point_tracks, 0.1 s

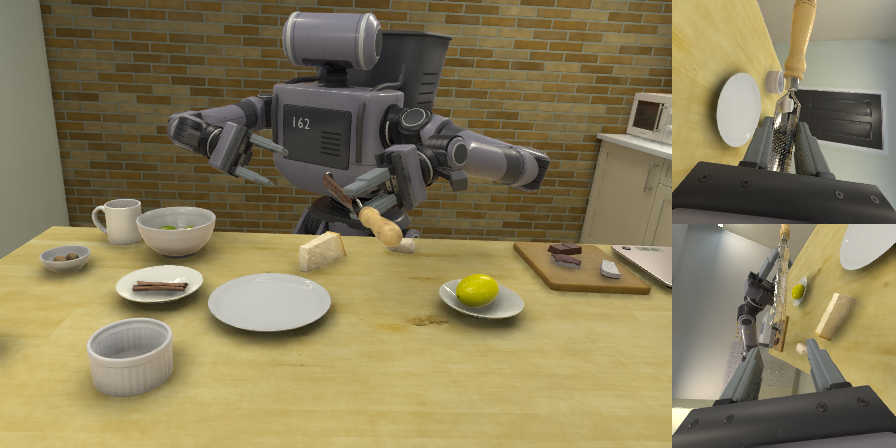R -122 -112 950, 87 37 -34, -40 91 -5, 56. L 33 -34 743, -75 43 -51, -28 -90 -34, 30. Camera 362, 5 -95 -32
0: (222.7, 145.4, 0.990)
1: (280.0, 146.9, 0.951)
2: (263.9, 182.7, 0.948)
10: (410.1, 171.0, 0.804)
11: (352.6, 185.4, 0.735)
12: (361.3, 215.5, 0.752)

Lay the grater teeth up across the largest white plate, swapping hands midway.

0: (227.8, 149.0, 0.993)
1: (282.3, 145.4, 0.943)
2: (270.4, 183.3, 0.947)
10: (401.7, 170.6, 0.823)
11: (345.9, 174.8, 0.749)
12: (348.9, 201.1, 0.762)
